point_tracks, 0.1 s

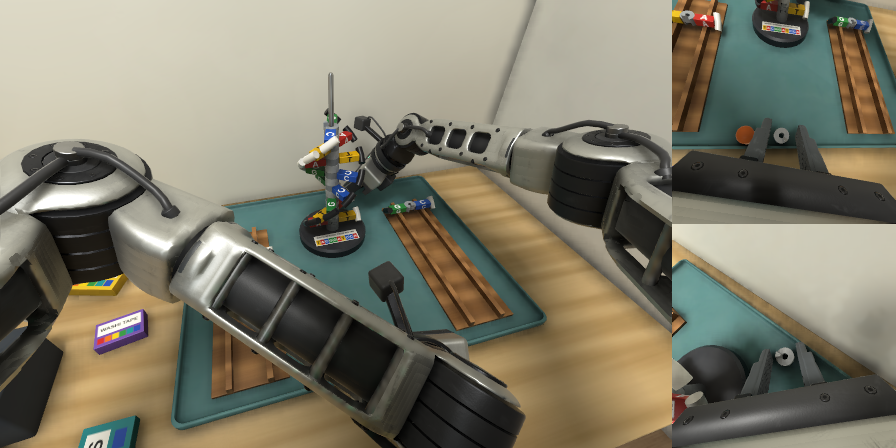R 23 -77 691, -58 39 71, 42 -60 68, 34. L 61 149 393, -6 14 99, 100 -5 7, 34. Base. Head -12 42. Camera 429, 0 -75 -66
0: (381.5, 160.6, 0.606)
1: (340.1, 195.5, 0.673)
2: (349.6, 183.0, 0.709)
10: (410.4, 369.2, 0.275)
11: (403.0, 336.9, 0.395)
12: (361.6, 340.2, 0.392)
base: (0.000, 0.000, 0.000)
head: (-0.210, 0.726)

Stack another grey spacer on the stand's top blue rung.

0: (381.6, 160.5, 0.606)
1: (343.2, 191.4, 0.684)
2: (346.8, 186.8, 0.698)
10: (410.7, 369.2, 0.275)
11: (403.2, 336.9, 0.395)
12: (361.7, 340.2, 0.392)
